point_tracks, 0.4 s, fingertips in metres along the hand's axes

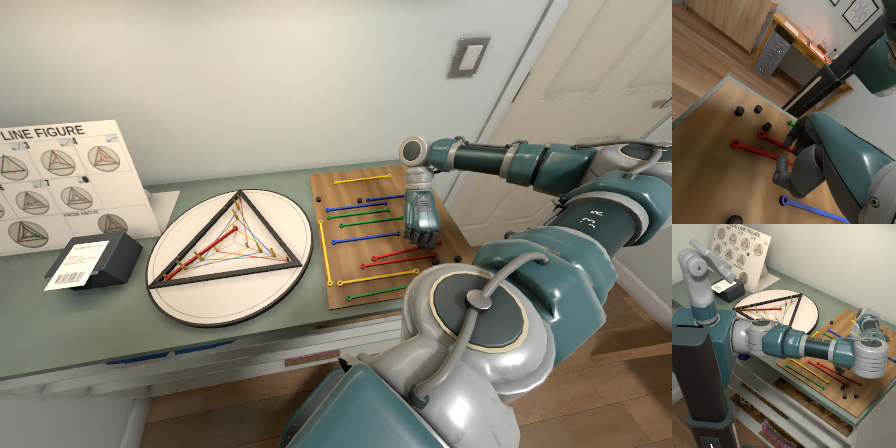R 215 45 581, 2 70 71, 5 71 -70, 6, tips 17 32 107, 18 62 108, 7 43 74, -10 40 66, -21 39 59. Base. Head -45 51. Camera 521, 0 -63 -78
0: (431.2, 205.4, 0.495)
1: (416.3, 236.8, 0.590)
2: (419.4, 244.3, 0.572)
3 thumb: (0.017, 0.032, 0.107)
4 index: (0.018, 0.062, 0.108)
5 middle: (0.007, 0.043, 0.074)
6 ring: (-0.010, 0.040, 0.066)
7 little: (-0.021, 0.039, 0.059)
base: (0.000, 0.000, 0.000)
head: (-0.784, 0.892)

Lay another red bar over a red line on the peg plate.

0: (418.0, 208.6, 0.499)
1: (405.1, 239.3, 0.593)
2: (407.9, 246.9, 0.575)
3 thumb: (0.017, 0.031, 0.106)
4 index: (0.018, 0.062, 0.107)
7 little: (-0.022, 0.039, 0.059)
head: (-0.782, 0.891)
